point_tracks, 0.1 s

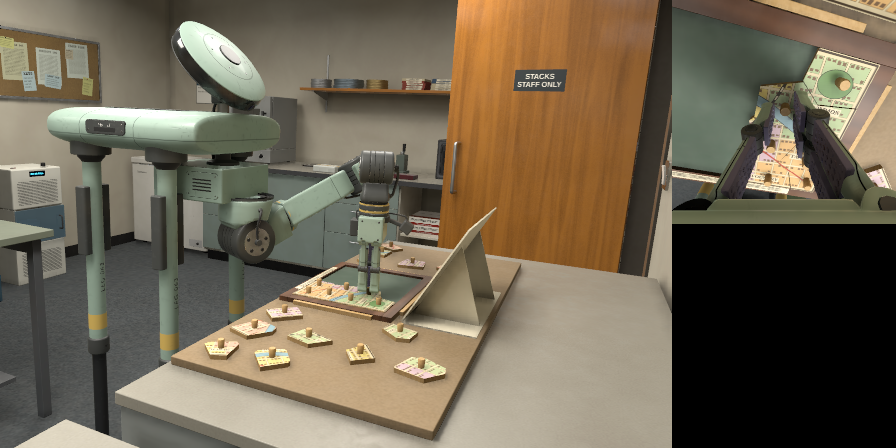R 72 124 1161, -5 98 20, -20 18 -96, 20. Base. Camera 403, 4 -98 -20
0: (372.0, 226.0, 1.137)
1: (370.0, 277.9, 1.180)
2: (367.3, 283.2, 1.142)
base: (0.000, 0.000, 0.000)

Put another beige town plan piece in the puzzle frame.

0: (372.4, 213.5, 1.154)
1: (370.7, 264.2, 1.204)
2: (367.4, 270.8, 1.151)
